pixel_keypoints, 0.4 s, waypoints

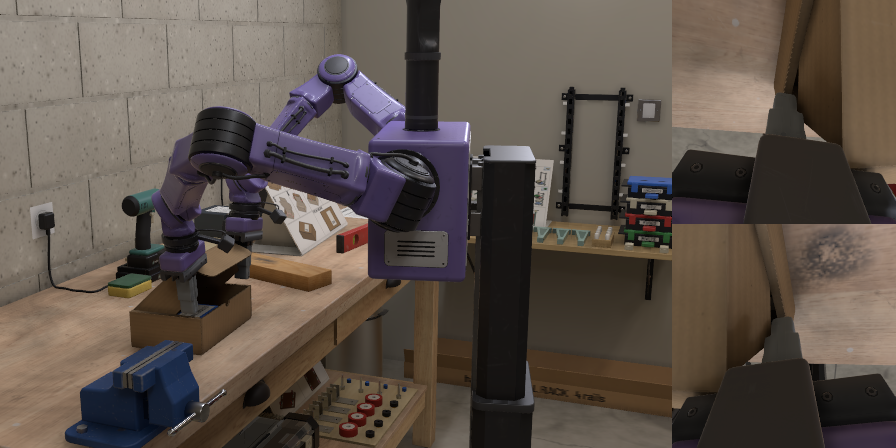R -205 108 1864, -5 100 7, 31 -5 95, 0. L -282 158 1638, 5 93 36, 32 -36 88, 0. Base. Camera 1487, 0 -98 -22

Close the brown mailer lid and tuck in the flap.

R413501500409584500413582500 L352548500362628501356638498 B500500500
